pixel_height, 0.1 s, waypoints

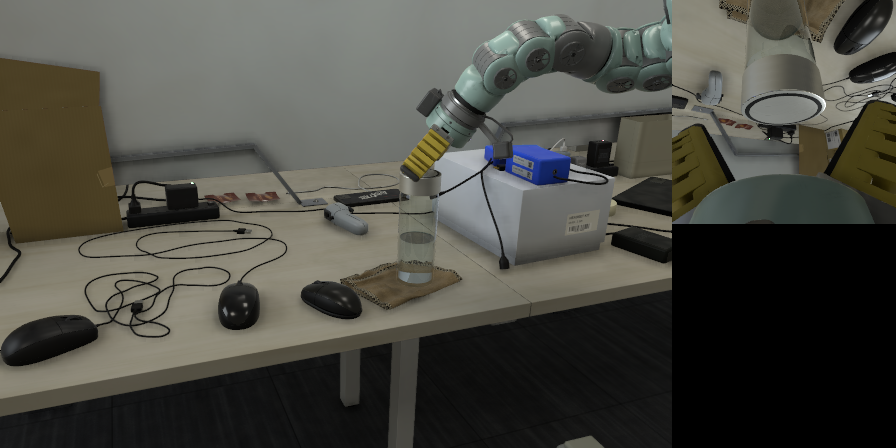R 131 238 911, -51 82 23, -39 2 -92, 87. Camera 437, 0 35 94, 100 0 0

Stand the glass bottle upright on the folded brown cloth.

R420140238499500500499
